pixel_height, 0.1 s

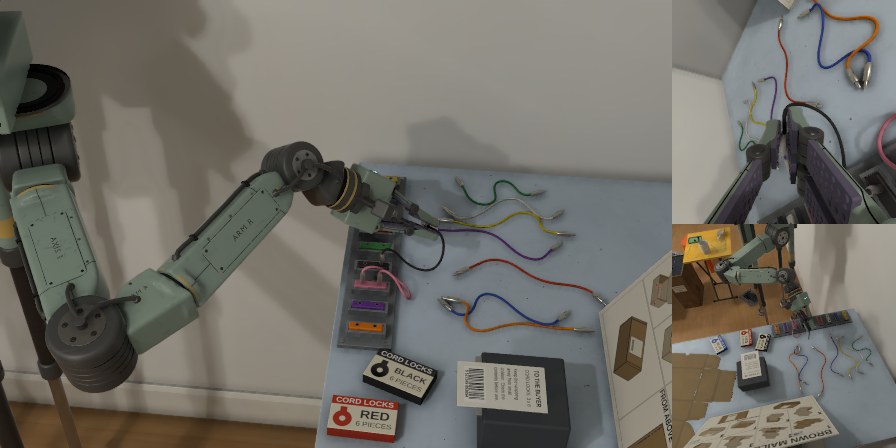R 137 917 1099, 80 57 18, -41 75 -52, 6. Base. Camera 1015, 0 64 77, 100 0 0

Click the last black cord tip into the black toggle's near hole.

R408223103470470471494 B500500500
